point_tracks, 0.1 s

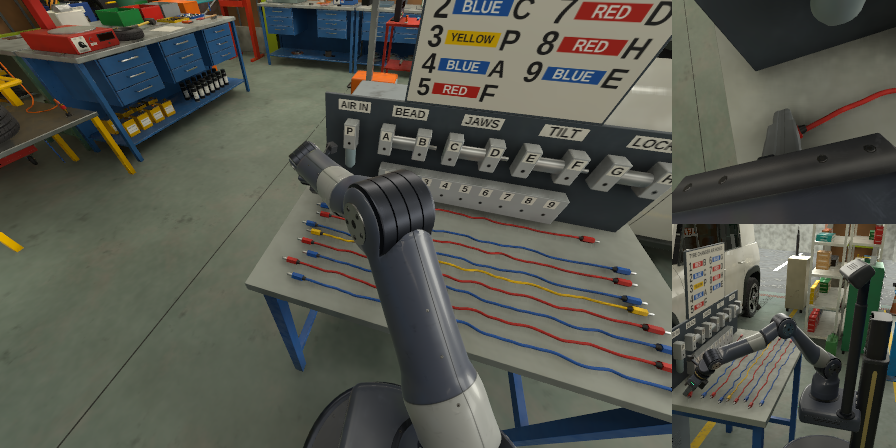R -31 -118 820, 18 16 97, 95 22 -21, 0. Base. Camera 531, 0 -69 -73
0: (316.5, 174.0, 0.704)
1: (322.7, 186.5, 0.823)
2: (328.5, 187.6, 0.818)
base: (0.000, 0.000, 0.000)

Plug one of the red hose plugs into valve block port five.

0: (313.0, 178.7, 0.682)
1: (319.9, 190.8, 0.801)
2: (325.8, 192.0, 0.797)
